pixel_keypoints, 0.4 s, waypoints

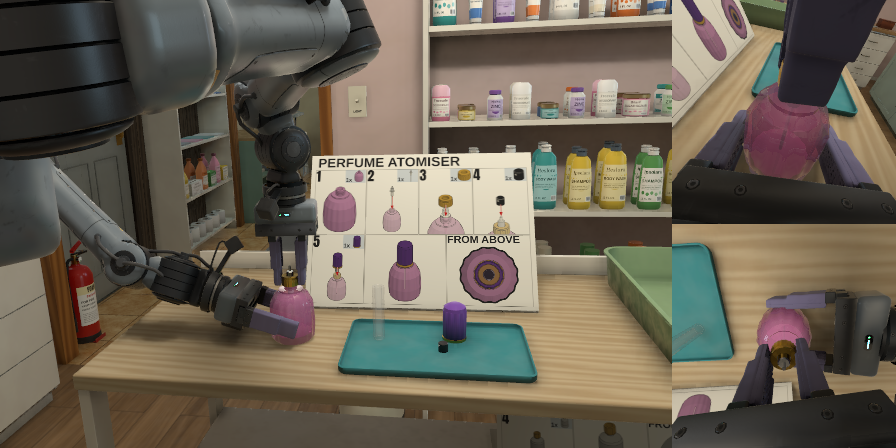R -74 84 964, 4 97 24, -100 3 5, 27. L -68 155 981, 95 30 -4, -12 25 -96, 75. Base. Camera 420, -4 -97 -24

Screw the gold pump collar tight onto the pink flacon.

R449468500471575499436576501 L390606500453654505462624496 B500500500
